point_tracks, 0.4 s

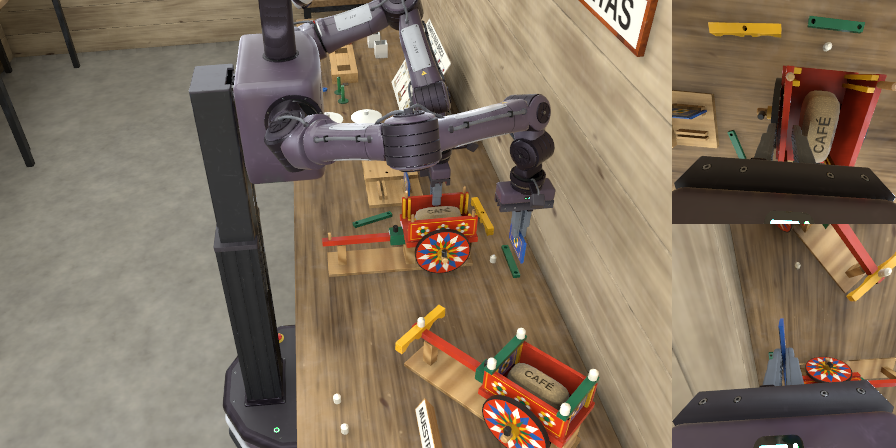R 397 15 1397, 5 78 62, -100 9 -2, 5. L 257 -70 1663, 6 78 63, 7 62 -78, 22. Base. Camera 1153, -5 -78 -62
0: (525.1, 184.6, 1.322)
1: (523.6, 229.4, 1.397)
2: (512.3, 230.4, 1.396)
10: (436.2, 157.0, 1.588)
11: (435.9, 200.8, 1.647)
12: (432.9, 191.2, 1.680)
base: (0.000, 0.000, 0.000)

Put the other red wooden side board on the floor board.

0: (512.1, 170.1, 1.362)
1: (510.2, 214.5, 1.436)
2: (501.3, 215.3, 1.436)
10: (433.7, 141.3, 1.588)
11: (434.5, 185.6, 1.648)
12: (429.3, 176.6, 1.680)
